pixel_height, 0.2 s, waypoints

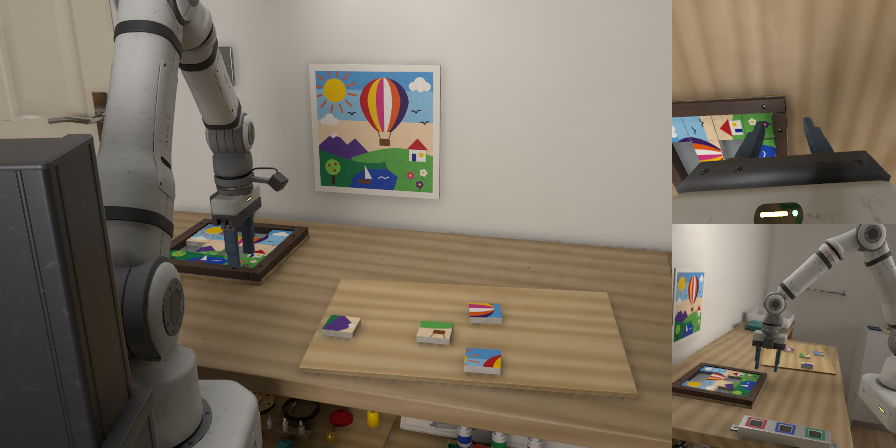R -192 502 1236, 0 100 0, -30 0 -96, 55. Base. Camera 561, -1 34 94, 100 4 0

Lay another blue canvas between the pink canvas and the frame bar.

R327263064499493500500 B500500500
